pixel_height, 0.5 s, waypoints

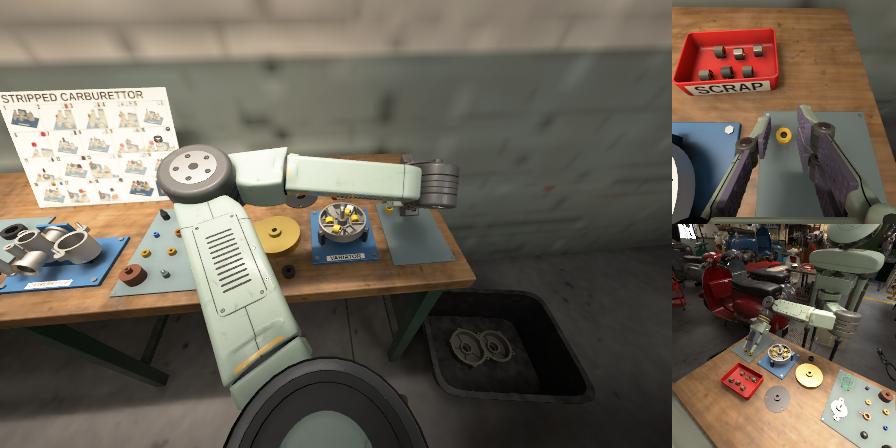R 150 425 497, -7 71 70, 100 0 10, 28. Base. Head -5 46. Camera 483, 0 72 69, 100 0 0

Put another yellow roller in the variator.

R390204037500500500500 B500500500
